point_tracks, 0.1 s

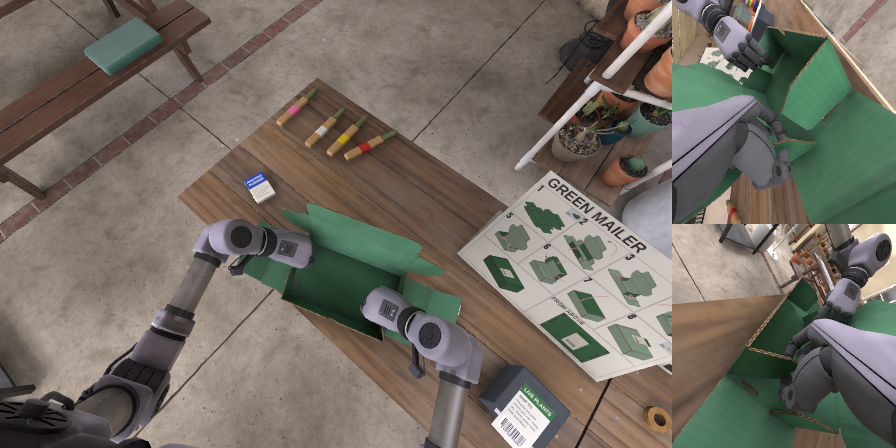R 105 201 751, 11 8 99, -93 -34 13, 0, tips 13 37 107, 21 50 109, 5 44 64, -12 42 57, -27 39 52. L -83 72 803, 18 -4 98, -92 -37 15, 0, tips 14 -36 108, 21 -49 109, 5 -46 61, -12 -43 56, -28 -40 51. Base. Camera 811, 0 -36 -93
0: (379.5, 316.0, 0.632)
1: (381.9, 306.9, 0.749)
2: (374.1, 303.9, 0.752)
3: (0.013, 0.037, 0.107)
4: (0.021, 0.050, 0.109)
5: (0.005, 0.044, 0.064)
6: (-0.012, 0.042, 0.057)
7: (-0.027, 0.039, 0.052)
10: (287.9, 257.5, 0.685)
11: (299.6, 249.2, 0.804)
12: (306.5, 252.2, 0.801)
13: (0.014, -0.036, 0.108)
14: (0.021, -0.049, 0.109)
15: (0.005, -0.046, 0.061)
16: (-0.012, -0.043, 0.056)
17: (-0.028, -0.040, 0.051)
base: (0.000, 0.000, 0.000)

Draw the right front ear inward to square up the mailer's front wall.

0: (390.6, 314.4, 0.639)
1: (391.3, 305.5, 0.756)
2: (383.5, 302.5, 0.759)
3: (0.019, 0.058, 0.094)
4: (0.020, 0.030, 0.093)
5: (0.005, 0.045, 0.063)
6: (-0.011, 0.042, 0.057)
7: (-0.027, 0.039, 0.051)
10: (288.6, 258.2, 0.689)
11: (299.9, 250.2, 0.809)
12: (306.8, 253.2, 0.806)
13: (0.019, -0.059, 0.094)
14: (0.020, -0.031, 0.093)
15: (0.005, -0.045, 0.063)
16: (-0.012, -0.042, 0.056)
17: (-0.027, -0.040, 0.051)
